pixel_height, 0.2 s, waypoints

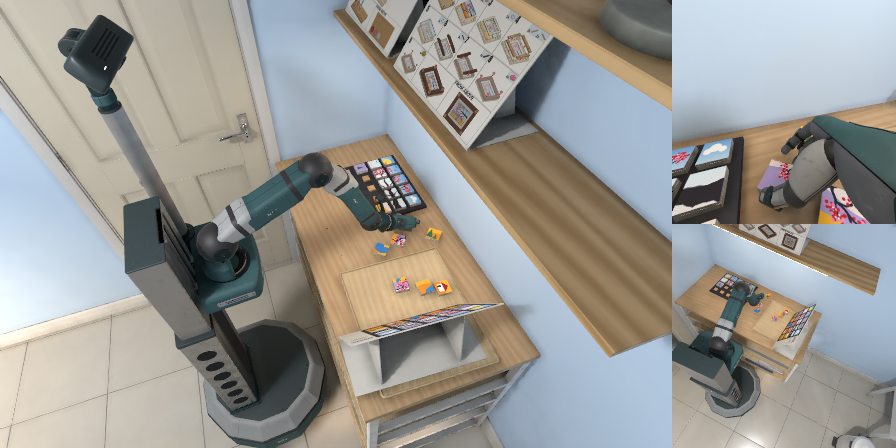R 210 1190 1022, 19 73 66, 96 0 -28, 37, tips 15 11 125, 16 82 126, 6 44 74. Base. Camera 1227, -4 76 65, 100 6 0

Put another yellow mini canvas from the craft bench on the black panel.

R406221029500500500500t500500500i500499500m500500500 B500500500
